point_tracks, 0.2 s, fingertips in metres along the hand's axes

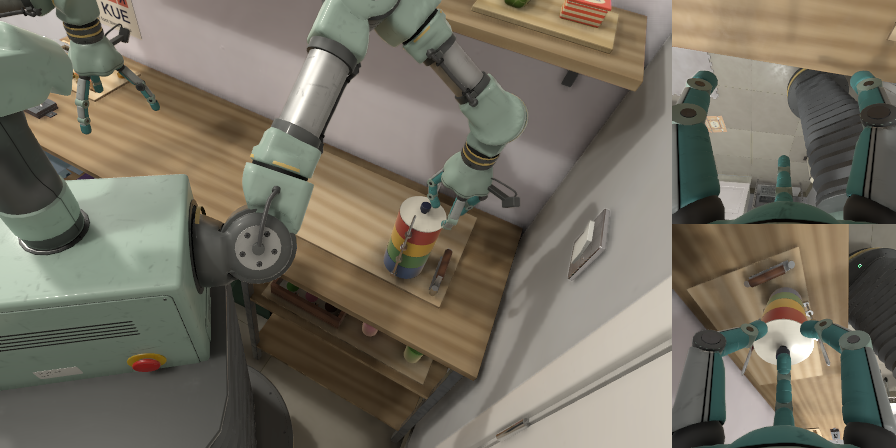R 228 -25 825, -11 59 80, -96 13 -23, 42, tips 0 -29 146, 25 15 146, -25 14 146. L -472 -250 864, -10 63 77, 98 -8 19, 142, tips 0 82 147, 71 -41 147, -71 -41 147. Base. Camera 854, 10 -63 -77
0: (469.6, 169.5, 0.729)
1: (461.0, 208.8, 0.832)
2: (433.5, 212.5, 0.818)
3 thumb: (0.000, -0.029, 0.146)
4 index: (0.025, 0.015, 0.146)
5 middle: (-0.025, 0.014, 0.146)
10: (91.9, 50.8, 0.772)
11: (153.1, 103.9, 0.879)
12: (70.4, 106.0, 0.849)
13 thumb: (0.000, 0.082, 0.147)
14 index: (0.071, -0.041, 0.147)
15 middle: (-0.071, -0.041, 0.147)
base: (0.000, 0.000, 0.000)

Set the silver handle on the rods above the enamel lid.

0: (494.3, 190.7, 0.743)
1: (479.4, 230.5, 0.842)
2: (450.5, 225.4, 0.835)
3 thumb: (0.000, -0.030, 0.146)
4 index: (0.026, 0.015, 0.146)
5 middle: (-0.026, 0.015, 0.146)
10: (92.7, 50.8, 0.772)
11: (153.8, 103.9, 0.879)
12: (71.1, 105.9, 0.849)
